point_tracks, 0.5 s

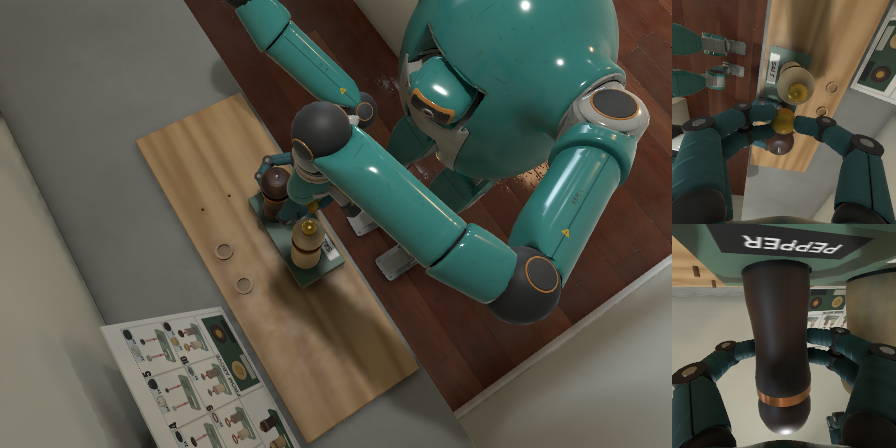R -116 -43 973, -68 74 -5, 73 66 -17, 44, tips 0 -33 131, 12 28 130, -12 28 130. L -40 -29 838, -10 35 93, -74 61 -30, 17, tips 0 18 129, 12 -16 131, -12 -16 131. Base. Camera 1010, 9 -34 -94
0: (316.6, 153.8, 0.979)
1: (261.3, 189.3, 0.979)
2: (285.6, 211.6, 0.968)
3: (0.000, -0.033, 0.131)
4: (0.012, 0.028, 0.130)
5: (-0.012, 0.028, 0.130)
10: (314.5, 172.9, 0.726)
11: (301.6, 212.1, 0.832)
12: (318.6, 198.5, 0.843)
13: (0.000, 0.018, 0.129)
14: (0.012, -0.016, 0.131)
15: (-0.012, -0.016, 0.131)
base: (0.000, 0.000, 0.000)

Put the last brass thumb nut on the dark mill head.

0: (316.6, 153.7, 0.979)
1: (264.1, 191.7, 0.977)
2: (282.8, 208.9, 0.969)
3: (0.000, -0.026, 0.129)
4: (0.012, 0.022, 0.128)
5: (-0.012, 0.022, 0.128)
10: (274.8, 138.0, 0.761)
11: (270.7, 177.1, 0.870)
12: (280.6, 169.6, 0.877)
13: (0.000, 0.013, 0.127)
14: (0.012, -0.012, 0.129)
15: (-0.012, -0.012, 0.129)
